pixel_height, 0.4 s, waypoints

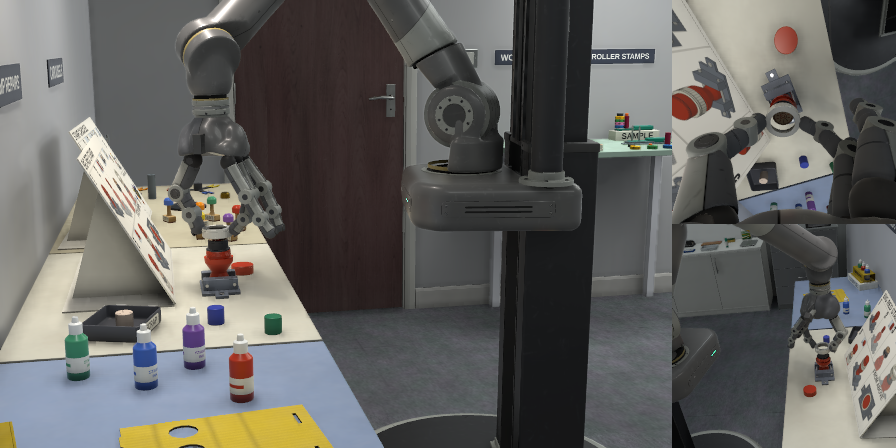R -197 286 1449, 2 100 0, 97 -2 -26, 43, tips 0 -36 175, 30 95 177, 0 30 177, -30 102 174. Camera 399, 0 20 98, 100 1 0

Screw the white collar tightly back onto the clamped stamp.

R217227104500500500486t500510498i500500500m500486496r500506495
